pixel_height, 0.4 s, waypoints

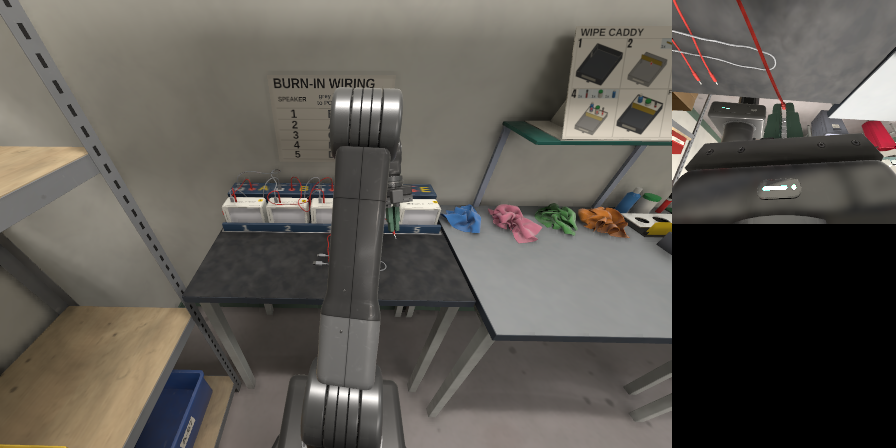R 174 475 592, 11 88 -46, 97 0 23, 6. Base. Head 3 38. Camera 623, 0 62 79, 100 0 0

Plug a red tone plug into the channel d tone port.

R387196198548510509494 B500500500
